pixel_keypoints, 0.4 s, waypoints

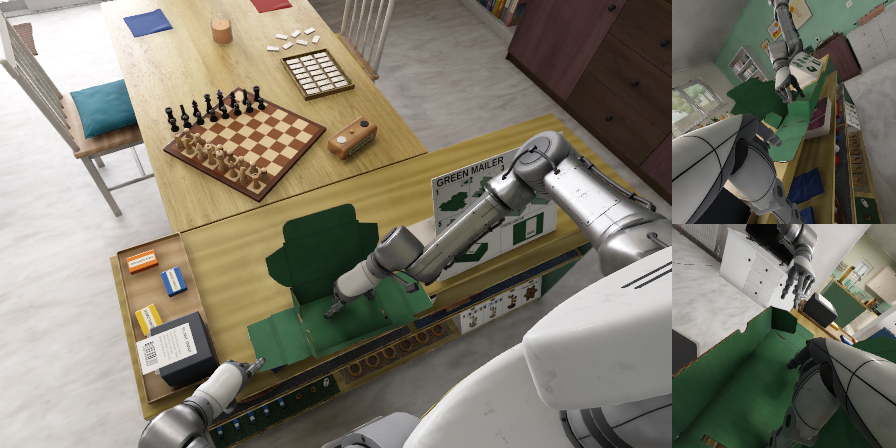R 37 210 1098, -6 57 82, -92 28 -27, 74, tips 9 -9 132, 16 113 134, 7 47 81, -11 43 72. L -198 356 958, 11 33 94, -50 83 -24, 72, tips 9 9 133, 16 -110 135, 6 -47 80, -11 -43 71. Base. Camera 1779, 6 -57 -82

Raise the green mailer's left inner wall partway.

R519592506528616504500631507t501505501i500495502m500500500r500500500 L373790521394782535409739508t501491501i500508501r500500500 B500499500
